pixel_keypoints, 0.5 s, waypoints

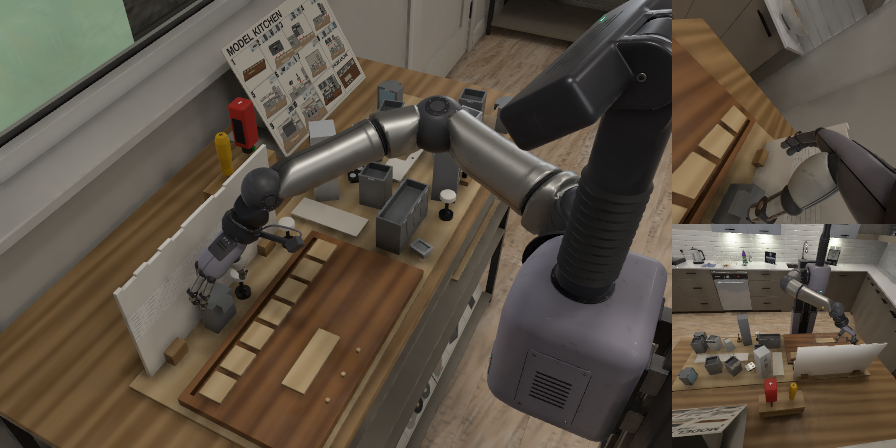R -193 109 1095, -10 60 79, -73 49 -47, 74, tips 13 -4 104, 20 83 105, 5 83 105, -8 34 56. Base. Camera 993, -4 -72 -69

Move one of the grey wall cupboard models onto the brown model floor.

R379530572391563566361613561t500500500i500500500m500500500r500500500 B500500500
